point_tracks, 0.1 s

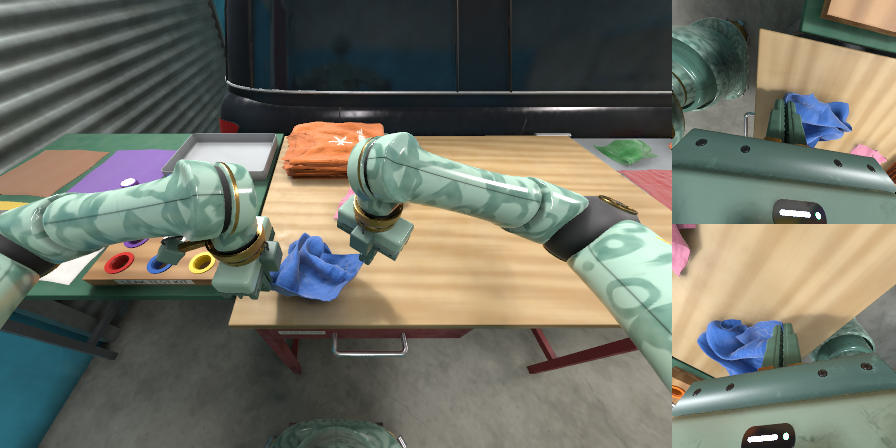R 60 62 434, 0 62 79, 80 47 -37, 2. L -126 104 396, 0 62 79, 5 -79 62, 3. Base. Head 0 49. Camera 1251, 0 -66 -75
0: (374.4, 215.4, 0.340)
1: (360.9, 252.3, 0.438)
2: (370.6, 258.2, 0.430)
10: (241.3, 245.1, 0.302)
11: (265.2, 275.7, 0.403)
12: (262.1, 287.8, 0.389)
base: (0.000, 0.000, 0.000)
head: (0.000, 0.850)

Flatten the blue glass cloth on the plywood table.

0: (383.7, 206.7, 0.317)
1: (367.0, 245.8, 0.418)
2: (377.8, 254.0, 0.407)
10: (235.7, 232.4, 0.284)
11: (262.5, 265.9, 0.387)
12: (259.0, 279.7, 0.372)
head: (0.000, 0.848)
